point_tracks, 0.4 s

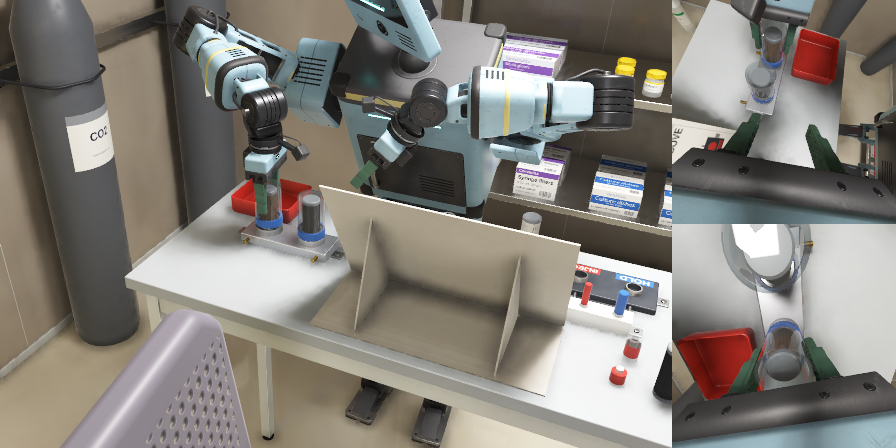R -142 -49 1473, -1 85 52, -30 50 -82, 56. L 57 -101 1408, -54 57 62, 39 -47 79, 64. Base. Camera 1693, 2 -86 -52
0: (264.9, 147.6, 1.410)
1: (273.8, 191.4, 1.504)
2: (260.1, 208.4, 1.442)
10: (399.1, 133.4, 1.334)
11: (370.8, 164.0, 1.441)
12: (355.6, 181.5, 1.375)
base: (0.000, 0.000, 0.000)

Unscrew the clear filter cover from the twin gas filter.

0: (265.2, 147.4, 1.411)
1: (262.0, 192.7, 1.499)
2: (272.3, 207.0, 1.447)
10: (399.4, 133.3, 1.334)
11: (371.1, 163.9, 1.441)
12: (355.9, 181.4, 1.375)
